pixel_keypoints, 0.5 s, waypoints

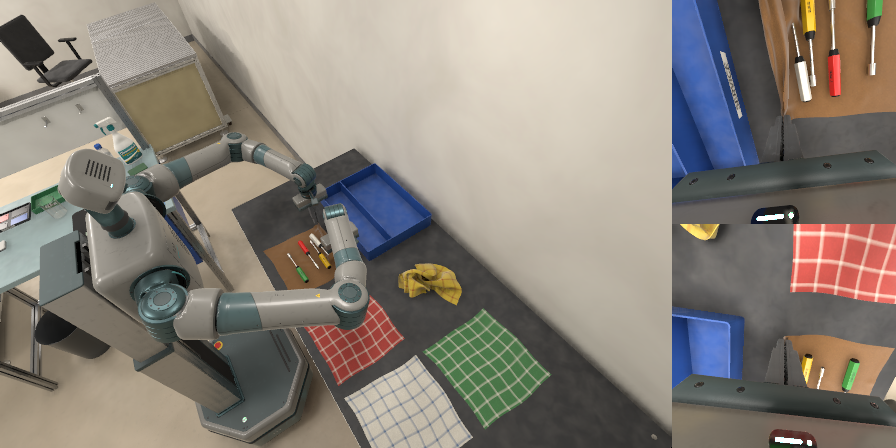R 32 135 1321, 13 63 77, -85 47 -23, 2. L -82 -15 1466, 14 63 77, -85 47 -23, 2. Base. Camera 1150, -13 -63 -77

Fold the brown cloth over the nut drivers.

R510526519514551517512553519 L479468516484496516486494514 B500500500
